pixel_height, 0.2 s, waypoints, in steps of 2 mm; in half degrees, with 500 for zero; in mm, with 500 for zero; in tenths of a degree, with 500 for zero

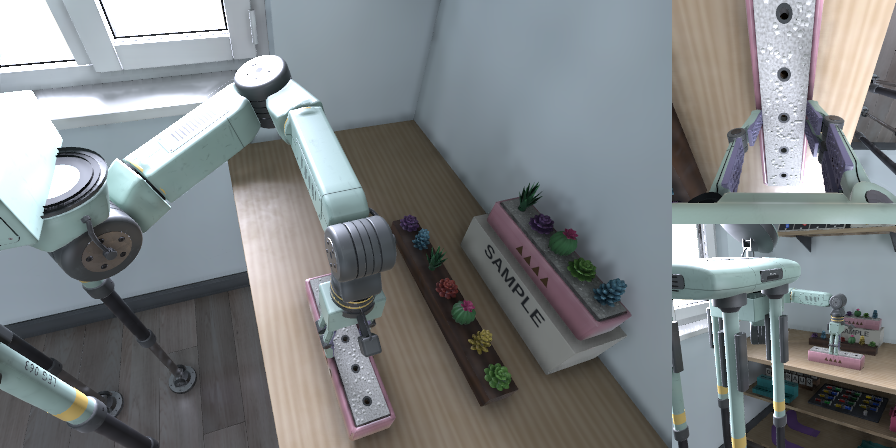R 42 589 262, 0 100 0, -95 0 -31, 54. Base. Camera 1423, 3 75 66, 100 -4 0

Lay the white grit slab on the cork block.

R345335417500500500515 B500500500
